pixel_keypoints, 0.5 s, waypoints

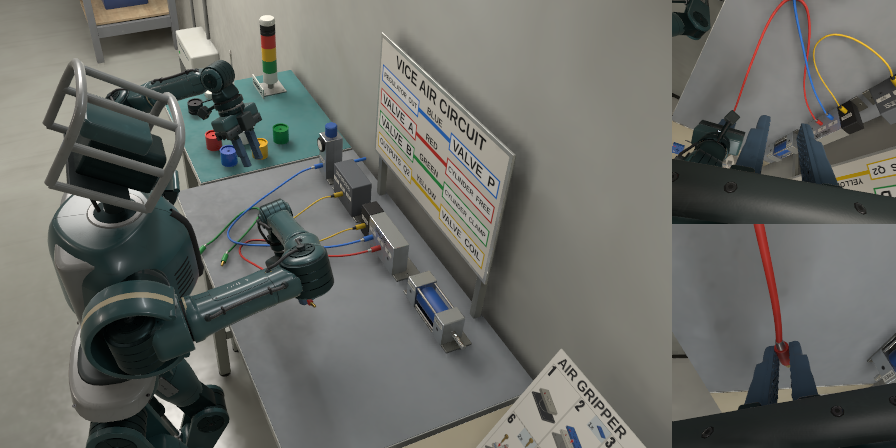R -68 167 1578, 31 89 33, 73 -45 52, 13. L -201 -158 1655, 32 86 40, 61 -52 60, 30. Base. Camera 1269, 1 -76 -65

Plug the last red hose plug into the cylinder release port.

R489547446512610461514601460 L397332500 B500500500
